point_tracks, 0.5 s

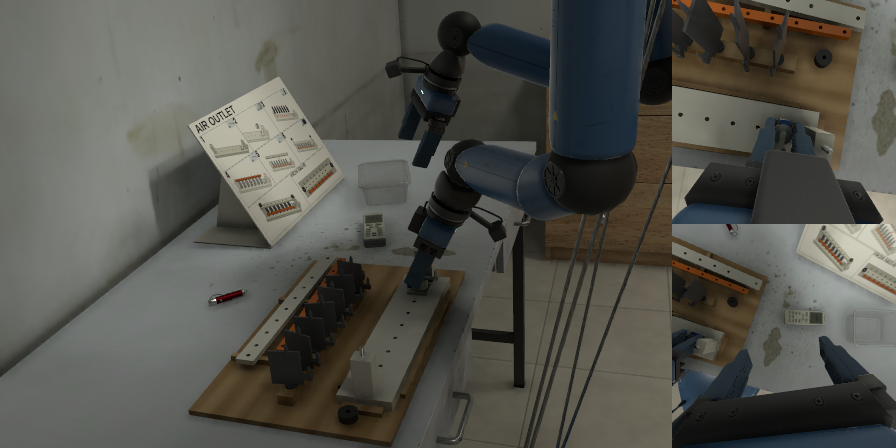R 145 -144 1389, -30 81 51, -18 -57 80, 94. L 137 86 1267, -31 80 51, 34 -41 85, 26. Base. Camera 645, -10 -91 -39
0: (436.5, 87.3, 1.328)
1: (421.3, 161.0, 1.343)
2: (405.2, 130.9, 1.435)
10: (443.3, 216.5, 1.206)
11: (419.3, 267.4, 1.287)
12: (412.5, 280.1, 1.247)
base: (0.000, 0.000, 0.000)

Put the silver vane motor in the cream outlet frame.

0: (436.6, 87.2, 1.327)
1: (421.3, 160.9, 1.343)
2: (405.3, 130.7, 1.434)
10: (443.4, 220.8, 1.209)
11: (420.2, 270.0, 1.294)
12: (411.9, 285.5, 1.246)
